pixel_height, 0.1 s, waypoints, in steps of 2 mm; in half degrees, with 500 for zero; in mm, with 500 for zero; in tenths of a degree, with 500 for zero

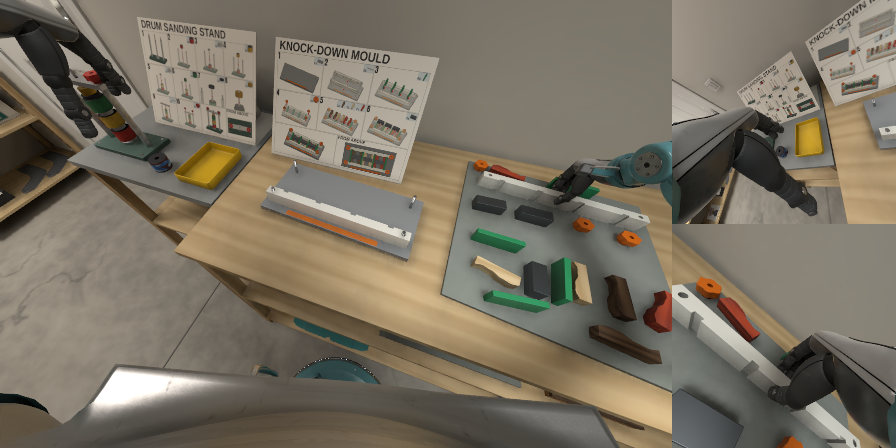R 571 430 386, 0 100 0, 43 0 90, 18, tips 15 30 124, 21 62 126, 4 63 125. L -337 170 328, 0 100 0, 18 0 -98, 96, tips 15 12 123, 21 -106 124, 4 -106 125. Base. Camera 1292, 0 82 57, 100 0 0

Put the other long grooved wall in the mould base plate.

R565188442500499499485t501513497i500490497m500498499 L104104561500500500500 B500500500
